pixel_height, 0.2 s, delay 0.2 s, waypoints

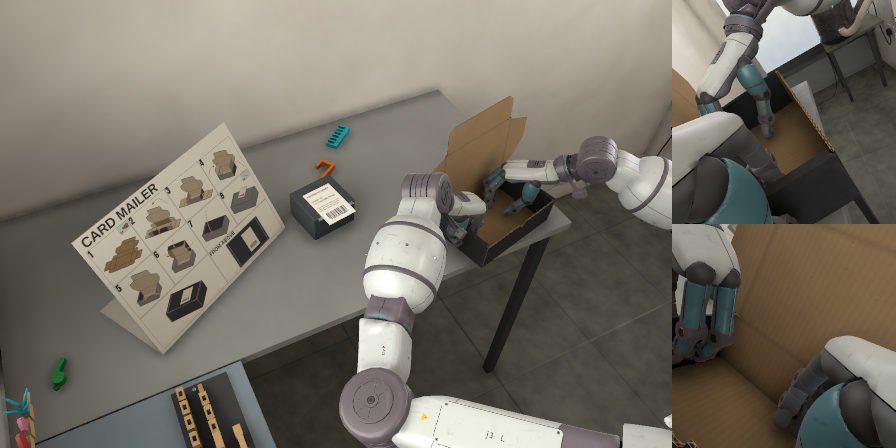R 408 1053 997, -30 95 -2, -85 -25 47, 23, tips 22 37 153, 30 80 154, 5 81 154. L 293 1042 880, 5 100 3, -78 6 -63, 4, tips 22 -47 151, 29 -71 153, 6 -71 153. Base. Camera 1081, 0 75 66, 100 0 0

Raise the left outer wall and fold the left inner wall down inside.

R499204026500500500512t497489502i500500500m500500499 L460237037500500500496t503475490i500516494m500507497 B500500500
